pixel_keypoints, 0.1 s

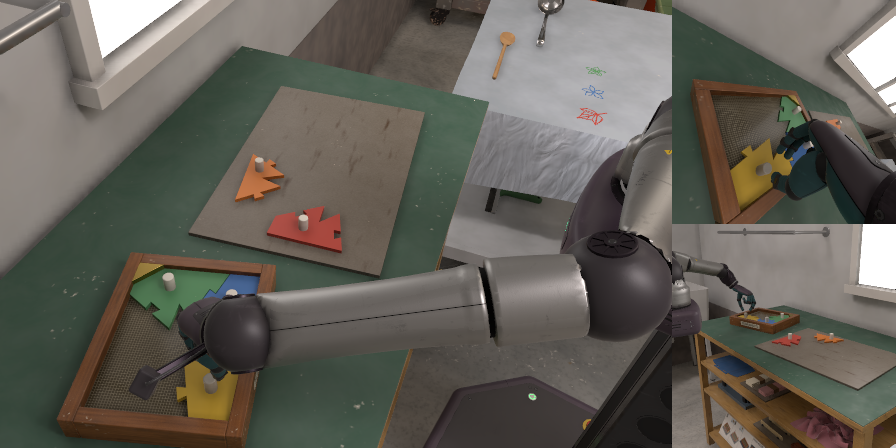R -169 184 804, 0 67 74, -57 -61 55, 26, tips 14 26 124, 24 68 125, 6 68 125, -10 40 65, -22 40 59. Base. Camera 1610, 5 -72 -69

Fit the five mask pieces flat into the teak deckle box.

R377581536399676532379641531t500500500i500500500m500500500r500500501l500500500 B500500500
